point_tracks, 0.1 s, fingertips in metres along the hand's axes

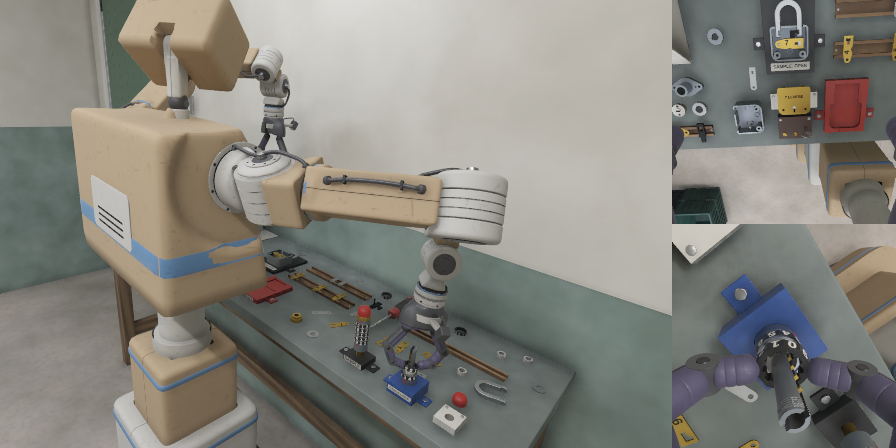R 145 286 802, -20 95 25, -97 -15 -20, 26, tips 0 -22 130, 0 21 130. L -193 -172 1229, -8 95 32, 71 27 -65, 126, tips 0 75 146, 0 -74 147. Base. Camera 569, 7 -95 -32
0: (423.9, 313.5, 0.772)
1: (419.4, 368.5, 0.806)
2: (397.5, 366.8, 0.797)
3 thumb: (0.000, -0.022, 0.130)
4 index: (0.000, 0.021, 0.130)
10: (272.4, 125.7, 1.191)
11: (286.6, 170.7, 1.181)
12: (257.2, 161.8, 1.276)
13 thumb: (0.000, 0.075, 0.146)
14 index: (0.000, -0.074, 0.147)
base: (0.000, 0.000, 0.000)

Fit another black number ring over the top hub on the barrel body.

0: (423.7, 313.5, 0.771)
1: (415.8, 368.3, 0.805)
2: (400.9, 367.1, 0.798)
3 thumb: (0.000, -0.020, 0.129)
4 index: (0.000, 0.016, 0.129)
10: (272.5, 125.7, 1.191)
11: (286.7, 170.8, 1.182)
12: (257.3, 161.9, 1.276)
